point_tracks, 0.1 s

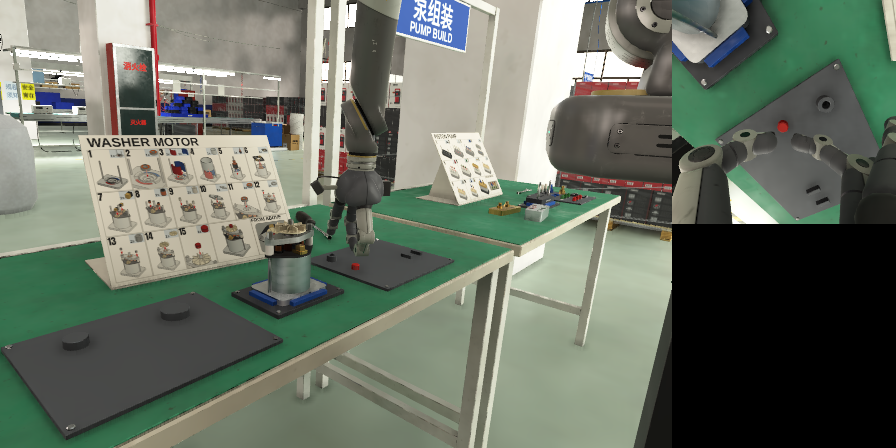R 43 57 967, -5 97 24, -20 -24 95, 16, tips 0 -21 157, 30 125 156, 0 19 160, -30 122 159. Base. Camera 328, 5 -97 -24
0: (358.4, 194.5, 0.938)
1: (357.2, 252.6, 0.950)
2: (353.0, 247.5, 0.984)
3: (0.000, -0.021, 0.157)
4: (0.030, 0.125, 0.156)
5: (0.000, 0.019, 0.160)
6: (-0.030, 0.122, 0.159)
base: (0.000, 0.000, 0.000)

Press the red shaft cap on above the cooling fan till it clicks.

0: (358.7, 196.9, 0.939)
1: (357.5, 255.0, 0.951)
2: (353.3, 249.8, 0.985)
4: (0.030, 0.125, 0.157)
6: (-0.030, 0.125, 0.157)
